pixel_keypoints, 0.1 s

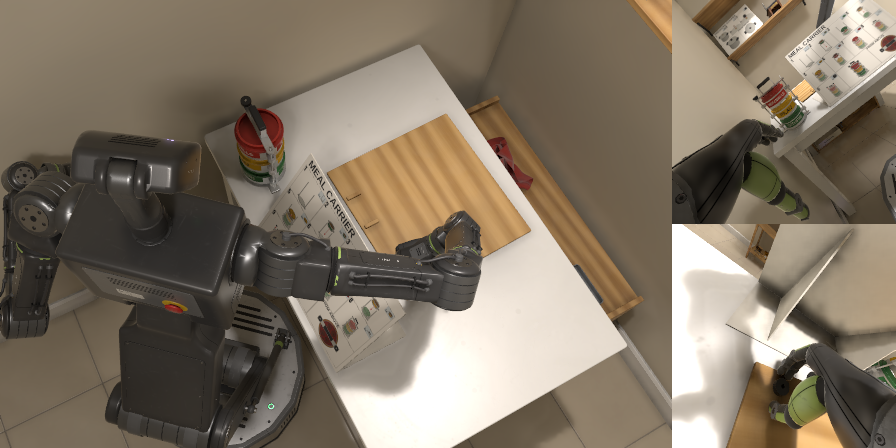R 179 127 1721, -4 39 92, -95 26 -15, 39, tips 15 20 124, 24 74 125, 7 74 125, -10 41 66, -22 39 59. L -518 -84 1651, 31 25 92, -87 45 18, 96, tips 15 12 123, 21 -106 124, 4 -106 125, -13 -107 122, -28 -104 102. Base. Camera 1650, 4 -39 -92

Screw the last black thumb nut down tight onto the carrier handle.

R578551499584569500559580499t500500500i499500501m500501500r500500500l500500500 L249422500 B500500500
